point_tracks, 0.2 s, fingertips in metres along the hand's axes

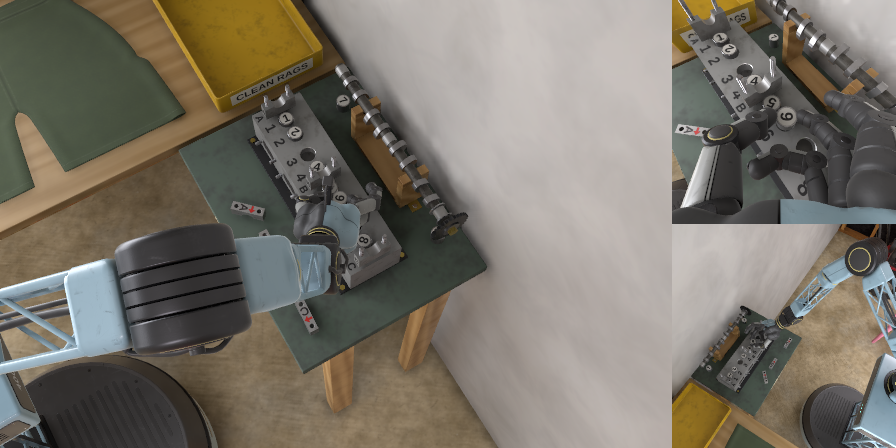R 2 -45 1443, 14 -41 90, 99 15 -9, 24, tips 0 -21 176, 30 60 178, 0 26 180, -30 -25 119. Base. Camera 2252, -1 -39 -92
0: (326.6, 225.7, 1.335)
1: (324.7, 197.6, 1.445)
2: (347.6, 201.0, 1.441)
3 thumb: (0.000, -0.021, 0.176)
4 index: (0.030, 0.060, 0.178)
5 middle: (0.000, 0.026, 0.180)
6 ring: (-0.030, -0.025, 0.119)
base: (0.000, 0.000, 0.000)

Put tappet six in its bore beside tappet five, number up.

0: (326.7, 226.6, 1.339)
1: (328.7, 199.1, 1.448)
2: (343.8, 201.3, 1.446)
3 thumb: (0.000, -0.009, 0.171)
4 index: (0.030, 0.061, 0.178)
5 middle: (0.000, 0.008, 0.174)
